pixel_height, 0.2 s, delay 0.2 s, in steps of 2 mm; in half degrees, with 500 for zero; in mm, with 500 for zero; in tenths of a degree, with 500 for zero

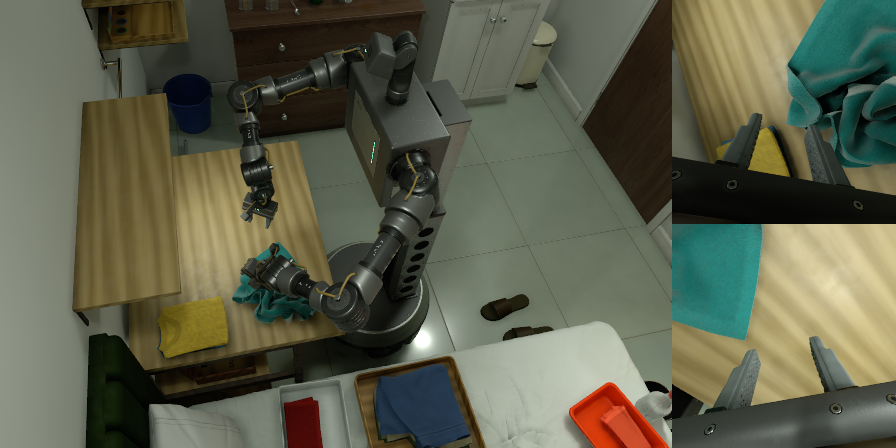R -193 1560 1069, -11 99 1, -95 -11 31, 54. L -197 1522 829, -41 83 37, 77 54 -35, 47. Base. Camera 2429, 4 82 56, 100 -5 0

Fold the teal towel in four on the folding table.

R269233416498526493500 L253287441507528511495 B500500500
